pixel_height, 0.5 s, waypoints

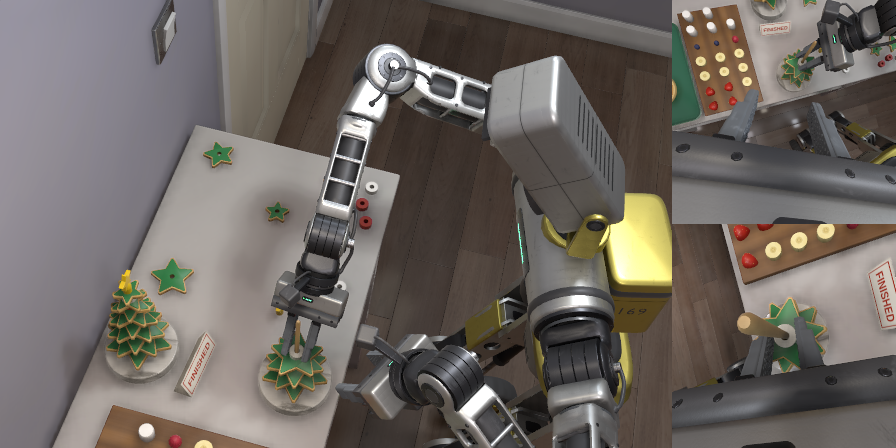R 22 1434 692, -19 82 -54, -94 0 34, 24. L 107 1206 548, -43 82 38, 66 0 75, 55. Base. Camera 1564, 5 84 55, 100 -6 0

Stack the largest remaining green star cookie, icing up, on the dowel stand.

R296349131500500500557 L360374358500501500500 B500500500
